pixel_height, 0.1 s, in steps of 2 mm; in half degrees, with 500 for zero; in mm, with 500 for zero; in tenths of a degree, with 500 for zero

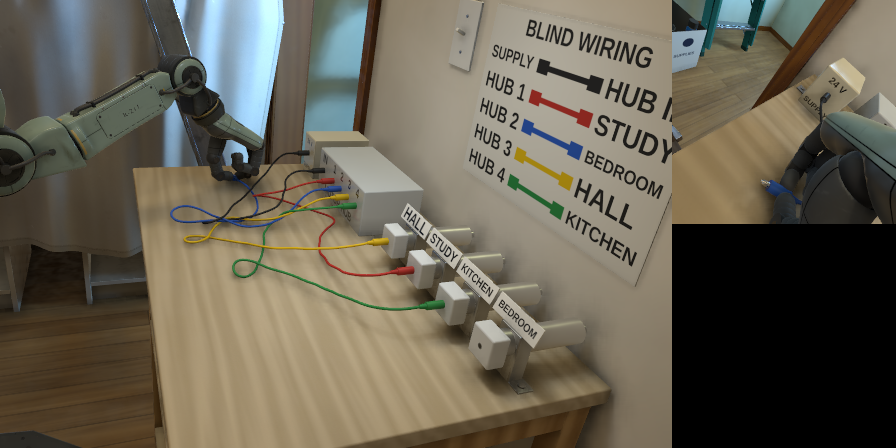R -167 472 1129, -2 100 -1, 84 2 54, 0, tips 22 44 127, 25 67 130, 8 52 81, -14 49 72. Base. Camera 1315, 5 44 90, 99 -11 0

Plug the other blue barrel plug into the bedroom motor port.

R234174430496500505500t503517490i504481488m500500497r500501499 B500500500
